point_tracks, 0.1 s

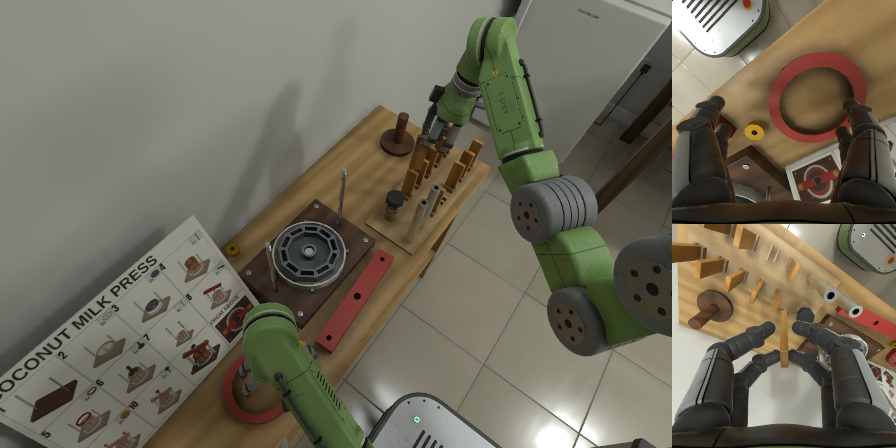R 218 -190 932, -21 50 84, -14 83 -53, 18, tips 19 -17 147, 18 17 147, -18 10 144, -18 -10 144. L -110 300 828, -5 54 84, -96 21 -19, 126, tips 18 74 147, 18 -74 146, -18 -74 147, -18 74 146. Base. Camera 928, 5 -54 -84
0: (456.0, 98.4, 0.831)
1: (431.7, 132.6, 0.942)
2: (431.4, 144.7, 0.922)
3: (0.019, -0.017, 0.147)
4: (0.018, 0.017, 0.147)
5: (-0.018, 0.010, 0.144)
6: (-0.018, -0.010, 0.144)
10: (275.6, 357.4, 0.727)
11: (243.3, 383.3, 0.814)
12: (315.2, 363.2, 0.842)
13: (0.018, 0.074, 0.147)
14: (0.018, -0.074, 0.146)
15: (-0.018, -0.074, 0.147)
16: (-0.018, 0.074, 0.146)
base: (0.000, 0.000, 0.000)

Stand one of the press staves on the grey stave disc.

0: (434.3, 93.2, 0.817)
1: (410.3, 129.4, 0.926)
2: (412.7, 142.2, 0.905)
5: (-0.018, -0.005, 0.136)
6: (-0.018, 0.005, 0.137)
10: (275.7, 357.5, 0.727)
11: (243.3, 383.4, 0.814)
12: (315.3, 363.3, 0.842)
15: (-0.018, -0.074, 0.146)
